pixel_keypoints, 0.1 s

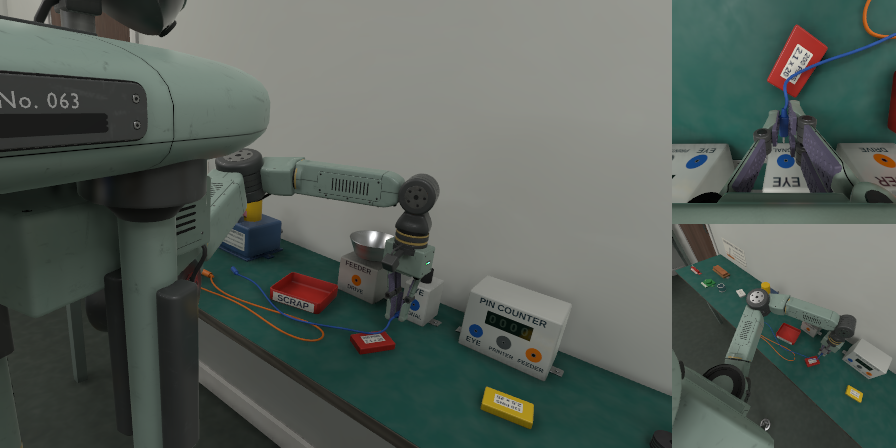R 128 176 836, -11 95 31, -78 -27 56, 10. Base. Camera 472, 11 -95 -31

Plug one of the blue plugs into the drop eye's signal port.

R574547520569629524560624517 B500500500
